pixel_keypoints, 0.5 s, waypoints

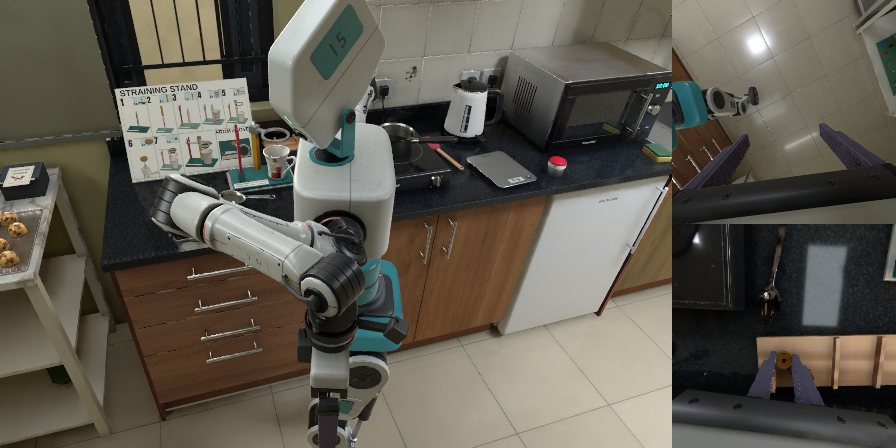R -63 -348 1939, -3 79 62, -98 10 -18, 28. L -11 276 747, -3 79 62, -2 62 -79, 128. Base. Camera 1850, 3 -79 -62

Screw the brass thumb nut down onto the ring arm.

R481319486484361486475362487 B500500500
